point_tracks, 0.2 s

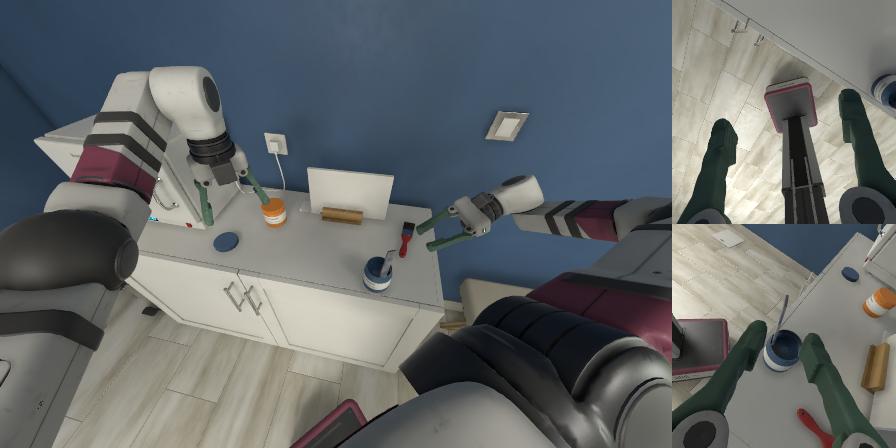R 220 31 534, -85 47 23, -23 -73 65, 35. L -205 -34 464, 0 70 71, 84 -39 39, 100. Camera 1475, 0 -70 -71
0: (477.1, 211.6, 0.507)
1: (433.0, 245.0, 0.516)
2: (421.5, 227.4, 0.552)
10: (214.0, 152.8, 0.379)
11: (264.0, 196.4, 0.487)
12: (205.6, 217.5, 0.441)

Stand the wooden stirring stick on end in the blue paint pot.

done
